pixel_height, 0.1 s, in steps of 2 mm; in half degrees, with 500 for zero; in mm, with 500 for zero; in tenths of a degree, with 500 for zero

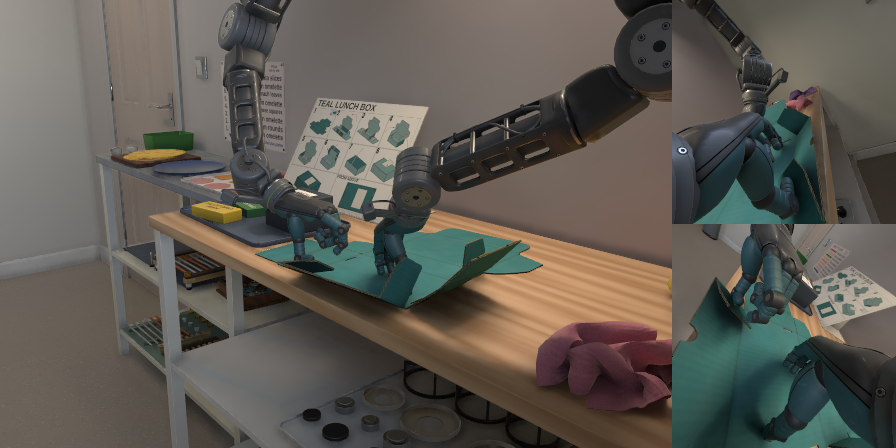R 100 374 1011, 12 99 4, -27 -1 96, 85, tips 13 -3 124, 22 98 125, 4 95 125, -12 95 122. L -18 344 1011, 33 90 -29, -79 43 44, 28, tips 15 -17 107, 16 -77 108, 6 -43 74, -10 -40 66. Base. Camera 1250, 0 27 96, 100 0 0

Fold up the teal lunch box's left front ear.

R397286429499501498485t503516501i499490501m500496500r500500500 L323266449503500506499t501500500i500500500m500500500r500500500 B500500500
